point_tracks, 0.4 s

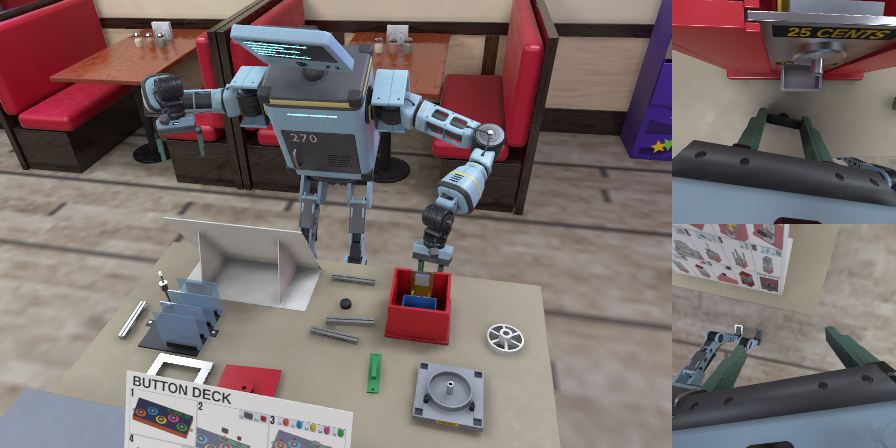R -487 -221 1594, 8 90 43, -98 15 -13, 110. L 285 175 1537, -6 92 38, -90 -21 37, 46. Base. Camera 1074, -5 -81 -58
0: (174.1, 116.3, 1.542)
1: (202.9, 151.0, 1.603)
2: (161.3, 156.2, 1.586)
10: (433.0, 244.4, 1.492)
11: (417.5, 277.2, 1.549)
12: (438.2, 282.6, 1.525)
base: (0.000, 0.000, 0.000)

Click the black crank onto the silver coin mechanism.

10: (433.1, 242.8, 1.489)
11: (419.2, 276.2, 1.544)
12: (436.7, 280.7, 1.524)
